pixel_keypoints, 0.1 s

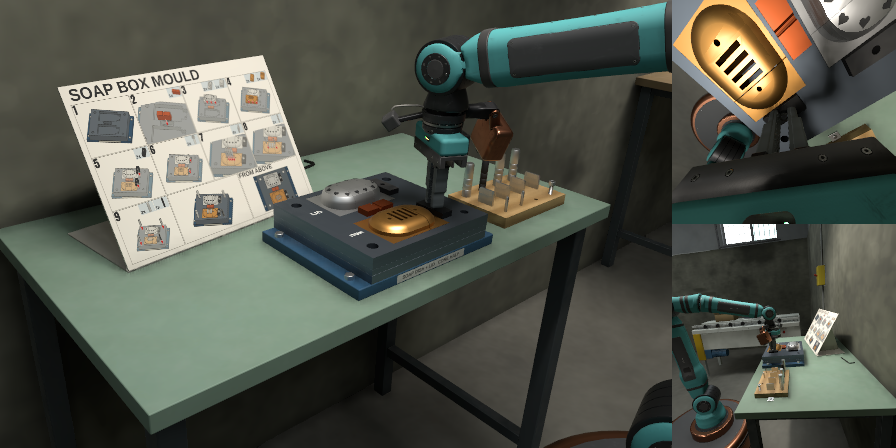R 167 -44 1107, -3 91 42, -26 -42 87, 12. Camera 1332, 3 -91 -42

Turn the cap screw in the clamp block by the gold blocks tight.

R604358500599463505595457496
